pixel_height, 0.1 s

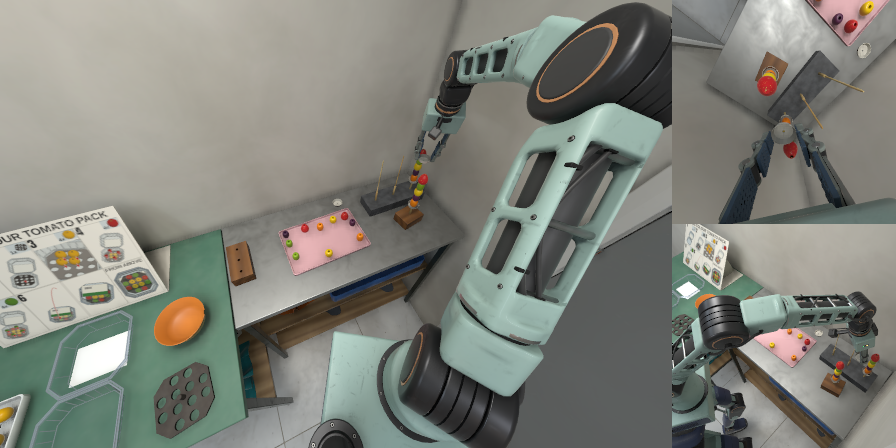R 302 452 642, 7 96 26, -97 1 24, 40. Camera 716, 0 79 61, 100 0 0

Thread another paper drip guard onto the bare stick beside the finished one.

R420145285500493501496
